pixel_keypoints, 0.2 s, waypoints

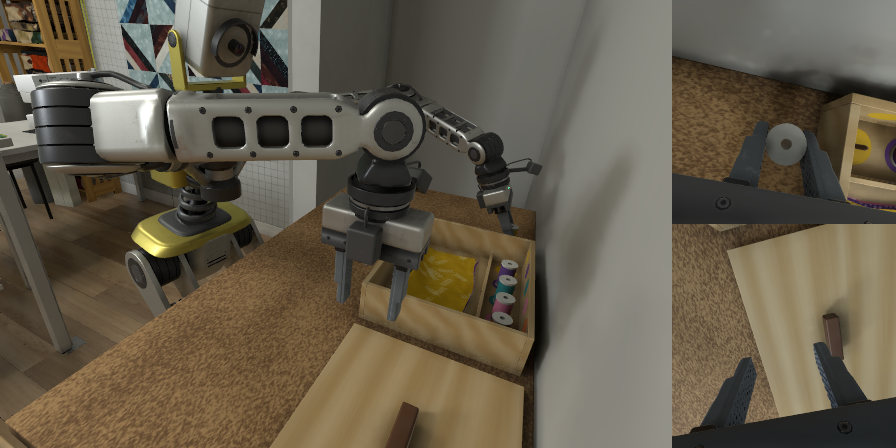R 39 91 437, -5 89 45, 89 24 -38, 55. L 412 20 857, 37 90 21, -45 38 -81, 30. Base. Camera 1241, 5 -89 -44

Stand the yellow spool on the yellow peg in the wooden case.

R541476500 L659428488674504491674495485 B500500500
